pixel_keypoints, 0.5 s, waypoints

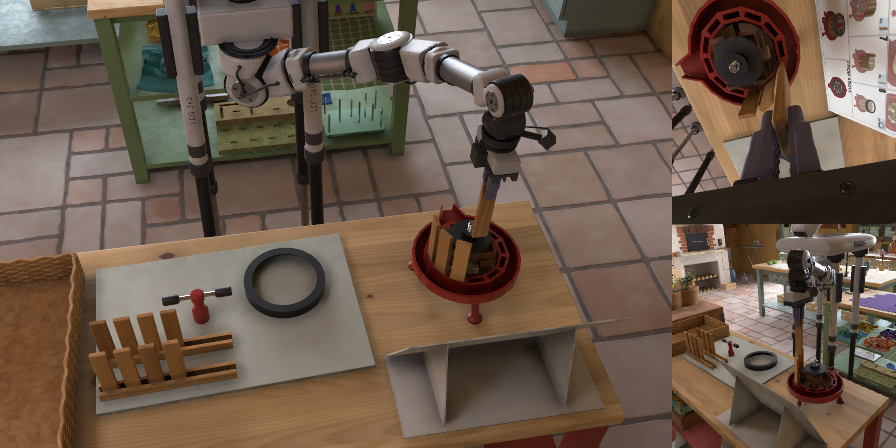R 291 -65 1485, -1 67 74, 17 73 -66, 9. Base. Camera 1439, 0 -67 -74

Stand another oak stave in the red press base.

R658448565648505559650516564 B500500500
